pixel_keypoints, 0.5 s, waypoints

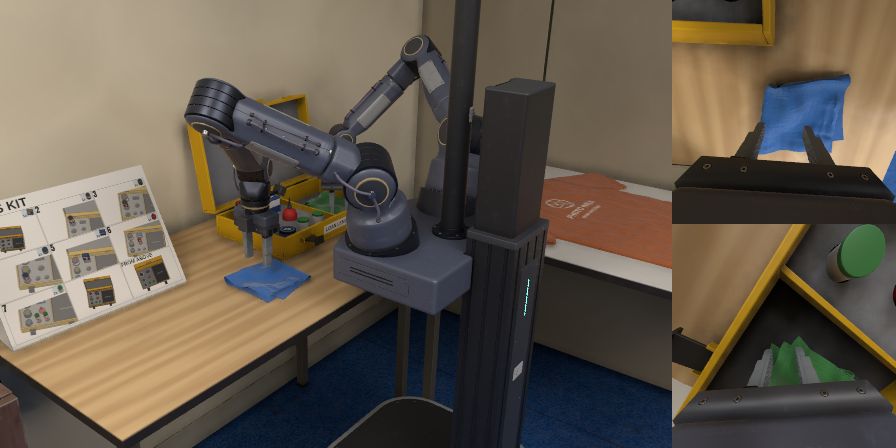R 9 -37 2055, -4 92 38, -100 -1 -6, 31. L -188 77 1684, 0 93 38, 75 25 -62, 54. Base. Camera 778, 0 -92 -38

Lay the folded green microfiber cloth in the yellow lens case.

R503409499508467498494466500 L420476500 B500500500
